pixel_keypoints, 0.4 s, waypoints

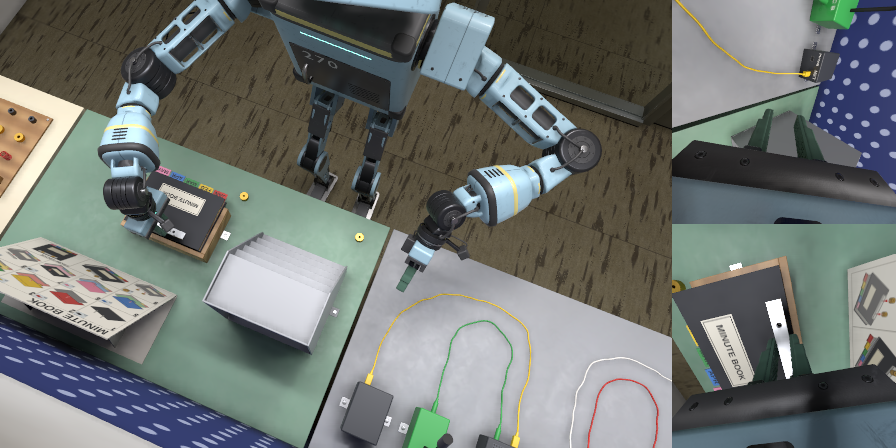R -441 8 1266, 7 36 93, -37 87 -31, 17. L 162 139 1179, -38 81 44, -33 32 -89, 30. Base. Camera 1324, 2 -32 -95

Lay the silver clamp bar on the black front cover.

R310478509331500506327511511 L590526500 B500500500
